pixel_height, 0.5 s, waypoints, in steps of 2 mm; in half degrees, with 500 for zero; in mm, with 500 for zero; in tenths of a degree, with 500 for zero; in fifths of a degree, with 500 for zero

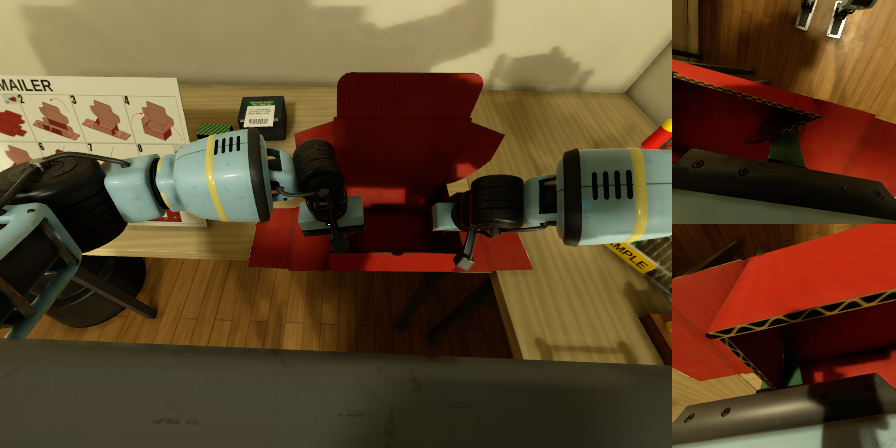R 237 512 346, 1 91 42, -100 0 1, 3. L 10 501 292, 18 98 -3, -98 18 0, 0. Base. Head 2 56. Camera 1334, 0 83 56, 100 0 0

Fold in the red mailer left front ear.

R442226408501499500499 L352255414497500504500 B500500500
